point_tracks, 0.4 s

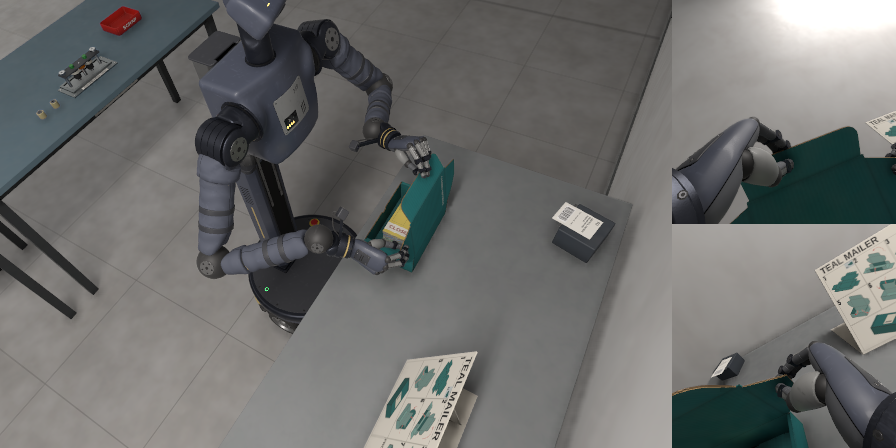R 173 62 1248, 82 -18 55, 51 68 -53, 0, tips 14 43 122, 22 54 124, 7 58 125, -10 43 56, -22 42 51. L 232 -134 1276, 49 86 -13, -32 32 89, 0, tips 16 -42 123, 24 -57 126, 7 -53 125, -10 -42 57, -22 -41 51. Base. Camera 1255, -10 -57 -82
0: (365.2, 257.2, 1.182)
1: (398.9, 244.2, 1.253)
2: (403.4, 249.6, 1.243)
3: (0.014, 0.043, 0.122)
4: (0.022, 0.054, 0.124)
5: (0.007, 0.058, 0.125)
6: (-0.010, 0.043, 0.056)
7: (-0.022, 0.042, 0.051)
10: (398.8, 135.2, 1.291)
11: (420.0, 174.4, 1.285)
12: (423.7, 171.3, 1.267)
13: (0.016, -0.042, 0.123)
14: (0.024, -0.057, 0.126)
15: (0.007, -0.053, 0.125)
16: (-0.010, -0.042, 0.057)
17: (-0.022, -0.041, 0.051)
base: (0.000, 0.000, 0.000)

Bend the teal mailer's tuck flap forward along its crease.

0: (365.8, 257.3, 1.181)
1: (399.6, 244.4, 1.252)
2: (404.0, 249.8, 1.242)
3: (0.019, 0.063, 0.112)
4: (0.021, 0.045, 0.120)
5: (0.005, 0.042, 0.117)
10: (391.7, 149.7, 1.354)
11: (416.2, 183.0, 1.323)
12: (418.1, 179.1, 1.305)
13: (0.018, -0.065, 0.112)
14: (0.020, -0.040, 0.119)
15: (0.005, -0.040, 0.117)
16: (-0.010, -0.043, 0.056)
17: (-0.022, -0.042, 0.050)
